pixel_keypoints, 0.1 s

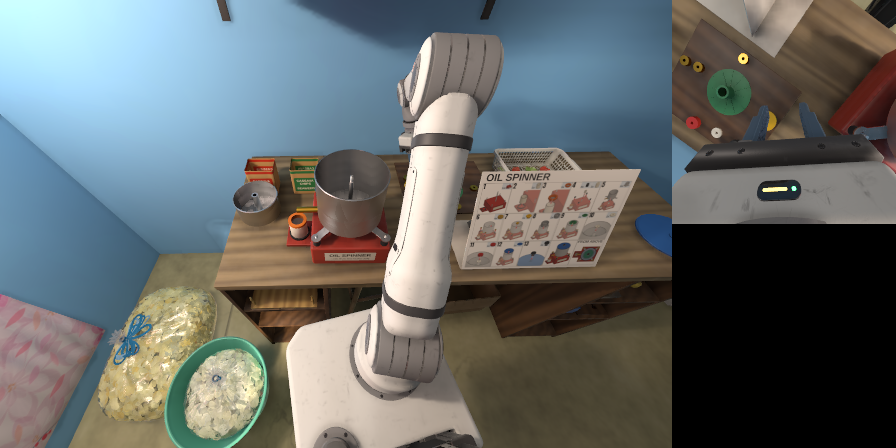R 269 -184 779, 29 77 57, -74 56 -37, 44. Base. Camera 689, 0 -60 -80

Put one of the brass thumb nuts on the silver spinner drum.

R578356565586403558572414564
